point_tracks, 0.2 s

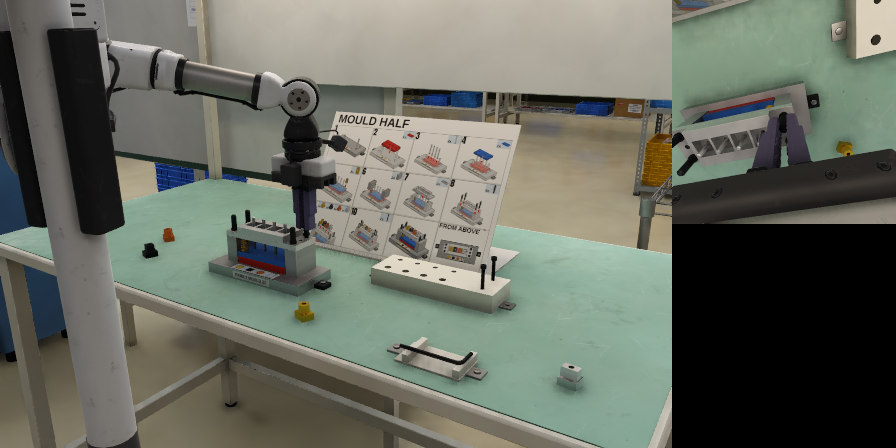R -55 -3 1150, 3 95 30, 82 16 -56, 9. Base. Camera 452, -2 -95 -30
0: (301.8, 155.8, 1.114)
1: (298.4, 219.9, 1.158)
2: (310.9, 222.3, 1.142)
base: (0.000, 0.000, 0.000)

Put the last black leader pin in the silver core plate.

0: (301.9, 158.3, 1.115)
1: (300.3, 222.6, 1.157)
2: (309.1, 224.3, 1.146)
